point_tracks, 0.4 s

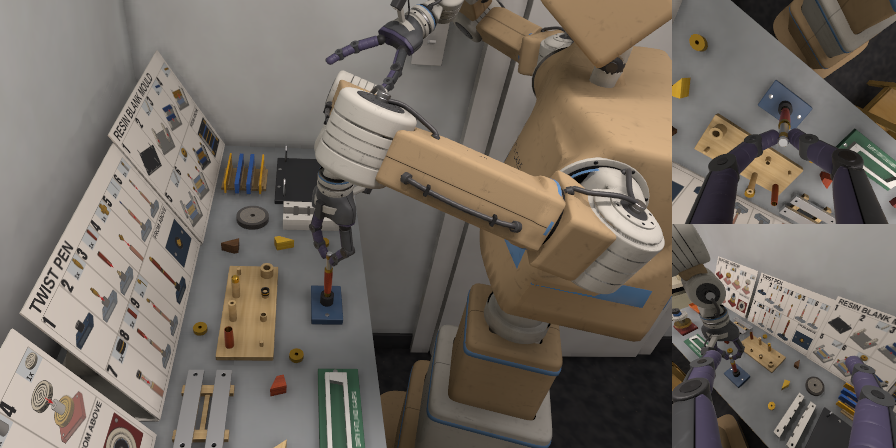R 40 -281 1005, -74 65 -18, -62 -55 56, 126, tips 0 -74 146, 0 74 147. L -12 56 971, -7 78 62, 67 50 -55, 7, tips 0 12 146, 0 -12 146. Base. Camera 784, 7 -78 -62
0: (402.2, 34.5, 1.026)
1: (382.6, 88.6, 0.964)
2: (332.1, 57.8, 1.045)
3: (0.000, -0.074, 0.146)
4: (0.000, 0.074, 0.147)
10: (333.2, 200.5, 0.897)
11: (333.6, 258.1, 0.964)
12: (323.7, 250.2, 0.979)
13: (0.000, 0.012, 0.146)
14: (0.000, -0.012, 0.146)
base: (0.000, 0.000, 0.000)

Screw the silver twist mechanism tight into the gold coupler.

0: (402.3, 34.4, 1.026)
1: (382.7, 88.6, 0.964)
2: (332.2, 57.7, 1.045)
10: (334.1, 201.0, 0.896)
11: (330.6, 258.5, 0.963)
12: (328.2, 251.1, 0.978)
13: (0.000, 0.006, 0.144)
14: (0.000, -0.005, 0.143)
